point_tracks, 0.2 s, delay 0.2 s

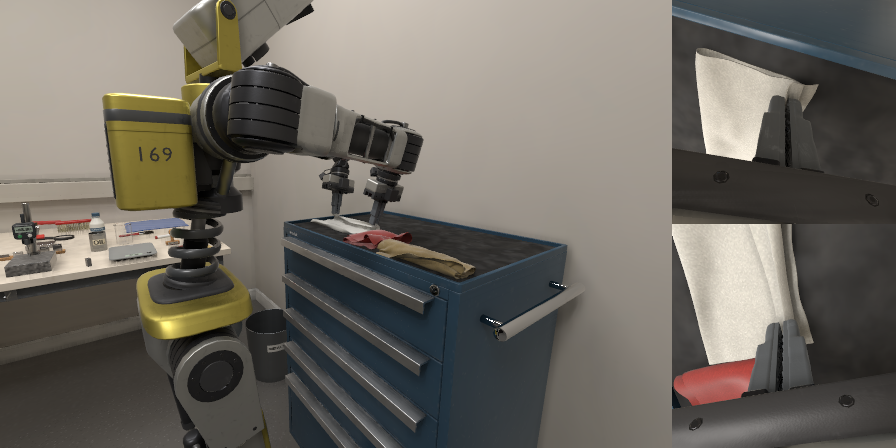R 116 -10 965, -25 92 31, 80 2 60, 2. L -1 -48 1150, -11 99 -9, 82 14 56, 2. Base. Camera 614, 0 -98 -20
0: (385.4, 181.9, 0.928)
1: (370.7, 219.6, 0.959)
2: (376.0, 219.8, 0.972)
10: (338.2, 177.2, 1.160)
11: (337.2, 210.2, 1.156)
12: (332.2, 209.3, 1.144)
base: (0.000, 0.000, 0.000)

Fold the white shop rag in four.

0: (386.6, 184.1, 0.931)
1: (371.8, 221.7, 0.961)
2: (377.4, 221.9, 0.975)
10: (338.9, 179.1, 1.164)
11: (338.0, 212.0, 1.160)
12: (332.7, 211.0, 1.147)
